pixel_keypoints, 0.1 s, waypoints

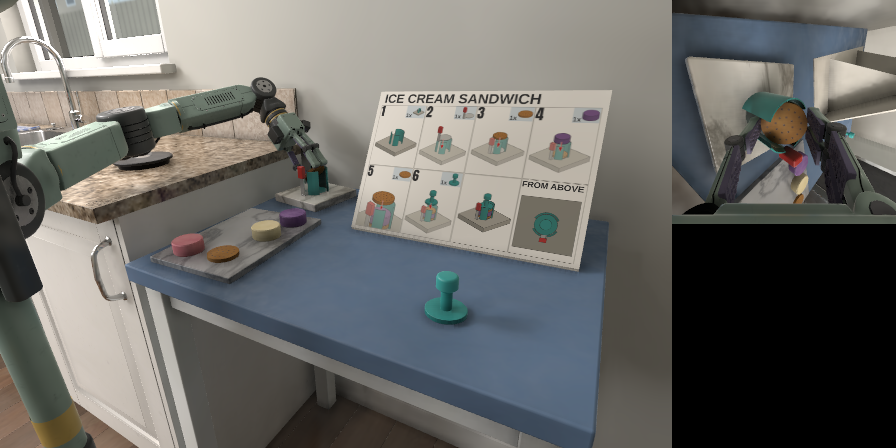R -63 -141 1051, 55 81 -19, 48 -49 -73, 57. Base. Camera 338, -5 -93 -37

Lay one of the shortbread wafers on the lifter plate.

R451366503469432500481408506 B500500500
